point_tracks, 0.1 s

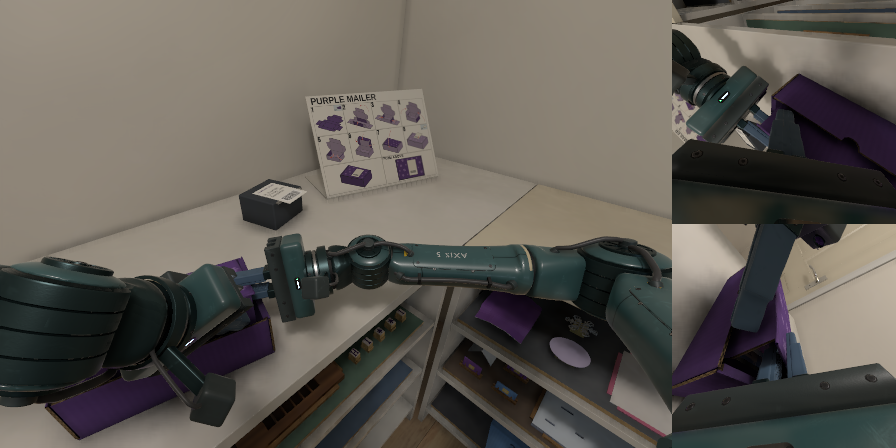R -158 92 411, -98 18 -5, -16 -94 -29, 8. L -123 119 367, 20 30 93, -80 60 -2, 0. Base. Camera 393, 0 -85 -52
0: (306.8, 272.7, 0.417)
1: (224.6, 298.1, 0.415)
2: (219.1, 280.2, 0.406)
10: (164.7, 319.3, 0.255)
11: (229.7, 323.4, 0.367)
12: (242.6, 313.6, 0.368)
base: (0.000, 0.000, 0.000)

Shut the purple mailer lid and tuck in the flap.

0: (307.3, 274.5, 0.418)
1: (225.2, 299.9, 0.415)
2: (220.2, 284.5, 0.408)
10: (163.9, 317.3, 0.257)
11: (228.3, 321.4, 0.369)
12: (241.2, 311.7, 0.369)
